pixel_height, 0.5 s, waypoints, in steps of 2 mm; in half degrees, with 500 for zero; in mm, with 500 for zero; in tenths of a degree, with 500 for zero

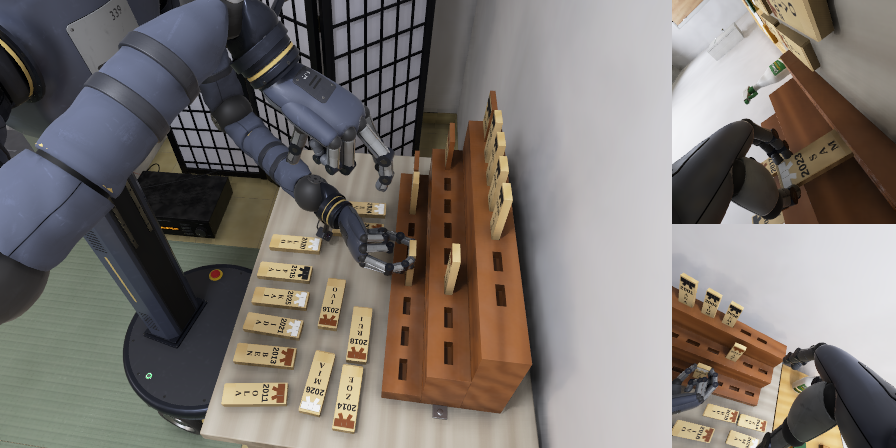R -17 380 421, 0 100 0, 93 0 -36, 96, tips 15 -12 123, 24 105 124, 6 106 125, -10 40 67, -21 39 59. L 96 673 508, 99 6 -15, 15 0 99, 30, tips 15 -24 124, 24 -69 125, 7 -69 125, -10 -42 56, -22 -41 51. Base. Camera 1585, -4 76 65, 100 5 0

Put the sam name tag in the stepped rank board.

R336165603500500500500t500500500i500500500m499500500r500500499l500500500 L406253454500500500485t500489497i499506499m499505499r500500500l500500500 B500500500
